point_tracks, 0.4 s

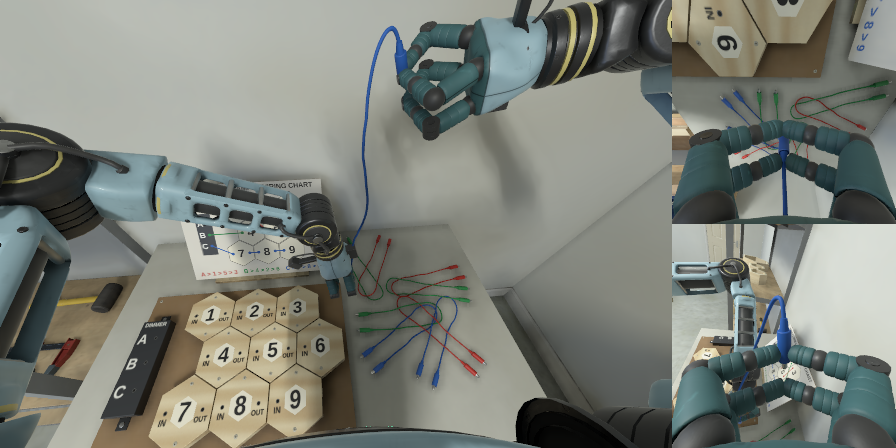R 65 -154 262, -93 5 36, 11 -90 41, 5, tips 19 -10 108, 19 11 108, -19 5 107, -19 -5 107. L 20 131 531, 25 63 74, -9 -74 66, 0, tips 19 4 110, 19 -6 110, -19 -9 108, -19 9 108. Base. Head -5 48. Camera 671, 0 -67 -74
0: (516.2, 58.5, 0.218)
1: (390.3, 98.0, 0.257)
2: (390.6, 84.0, 0.267)
3: (0.019, -0.010, 0.108)
4: (0.019, 0.011, 0.108)
5: (-0.019, 0.005, 0.107)
6: (-0.019, -0.005, 0.107)
10: (330.1, 251.4, 0.443)
11: (343.1, 274.6, 0.538)
12: (344.1, 282.3, 0.524)
13: (0.019, 0.004, 0.110)
14: (0.019, -0.006, 0.110)
15: (-0.019, -0.009, 0.108)
16: (-0.019, 0.009, 0.108)
base: (0.000, 0.000, 0.000)
head: (-0.087, 0.837)

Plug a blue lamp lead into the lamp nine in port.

0: (514.1, 58.8, 0.221)
1: (389.7, 96.5, 0.260)
2: (389.9, 85.3, 0.268)
3: (0.019, -0.004, 0.103)
4: (0.019, 0.001, 0.100)
5: (-0.019, -0.004, 0.099)
6: (-0.019, 0.004, 0.099)
10: (330.1, 250.7, 0.445)
11: (343.0, 274.0, 0.540)
12: (344.0, 281.6, 0.526)
13: (0.019, -0.002, 0.105)
14: (0.019, 0.002, 0.104)
15: (-0.019, -0.003, 0.104)
16: (-0.019, 0.003, 0.104)
base: (-0.037, 0.000, 0.002)
